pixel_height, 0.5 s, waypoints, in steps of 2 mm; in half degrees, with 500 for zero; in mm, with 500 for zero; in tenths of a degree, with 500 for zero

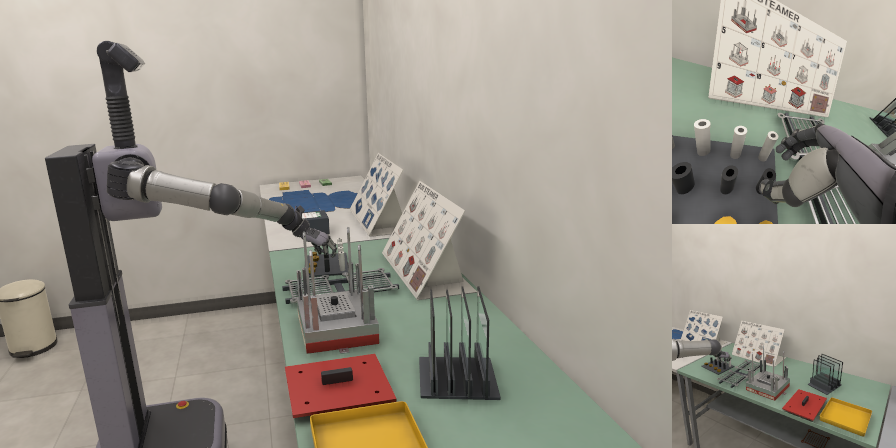R -72 644 1777, 20 90 38, 89 0 -46, 37, tips 12 14 104, 20 64 105, 6 64 105, -8 34 56. Base. Camera 1503, -2 29 96, 100 6 0

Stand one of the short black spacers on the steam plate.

R325253426500500500499t500500500m500499500r500500500 B500500500
